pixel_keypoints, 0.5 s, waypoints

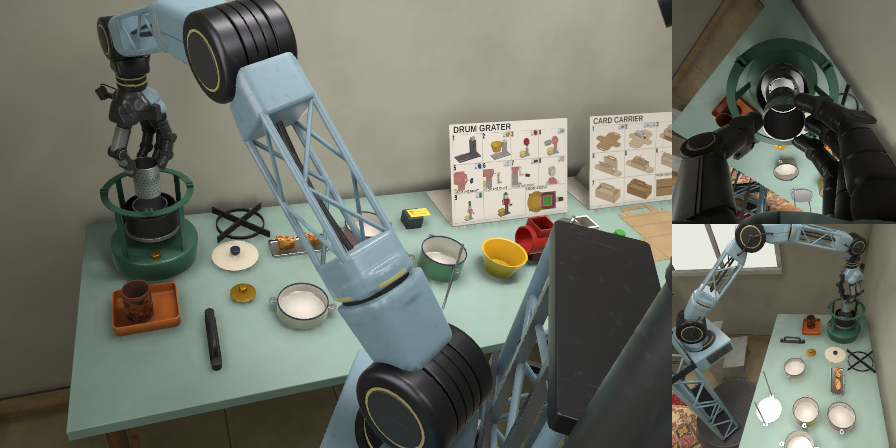R -435 -145 1182, -9 79 61, 47 -50 72, 53, tips 0 -39 176, 30 20 178, 0 37 178, -30 23 178. Base. Camera 1695, 10 -79 -60

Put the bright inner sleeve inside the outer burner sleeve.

R309373526304448532322431522t500520495i500490497m500489498r500487496 B500500500
